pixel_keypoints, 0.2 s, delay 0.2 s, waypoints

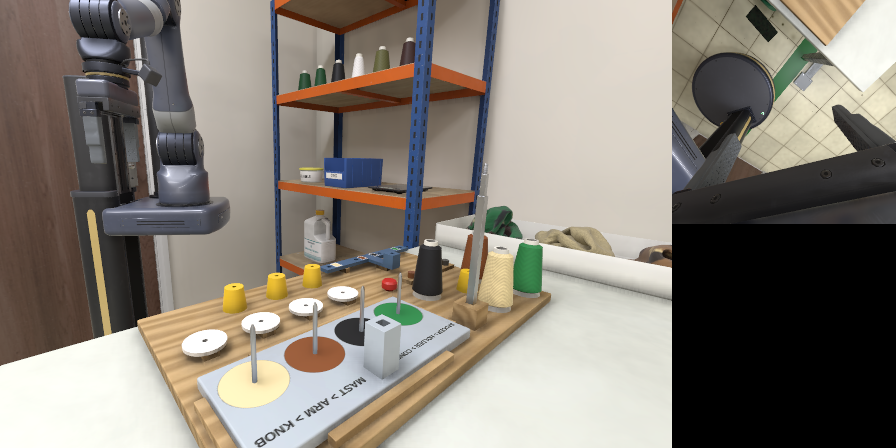R -400 -124 594, -2 98 21, 13 21 -97, 110. Base. Camera 284, 2 -98 -21

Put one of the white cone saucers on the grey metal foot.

R273293500 B507496500
